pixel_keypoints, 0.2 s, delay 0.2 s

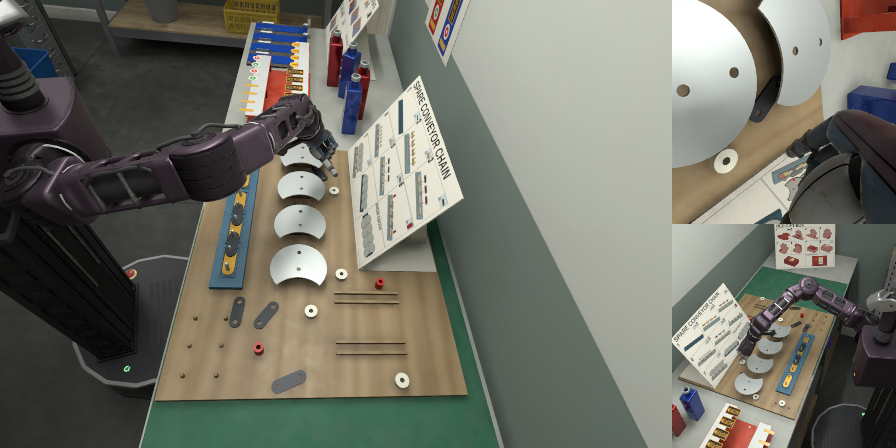R -11 -145 870, 55 70 45, -16 -45 88, 59, tips 13 -11 103, 13 85 105, 5 37 62, -8 34 56, -18 33 50. Base. Camera 1527, 11 -61 -78

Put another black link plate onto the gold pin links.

R462355518494415522489405513t500500500i500503499m500500500r500500499l500500500 B500500500
